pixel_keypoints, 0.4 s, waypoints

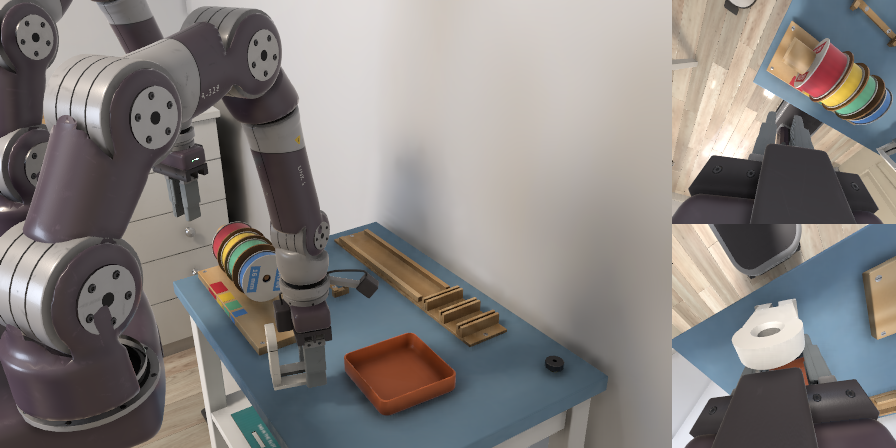R -35 208 1005, 6 89 44, -22 -42 88, 47. L -269 -24 1231, 5 90 44, 77 24 -59, 23. Base. Camera 681, -5 -90 -44

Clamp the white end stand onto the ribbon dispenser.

R459574552459690555470658543 L341385501 B500500500
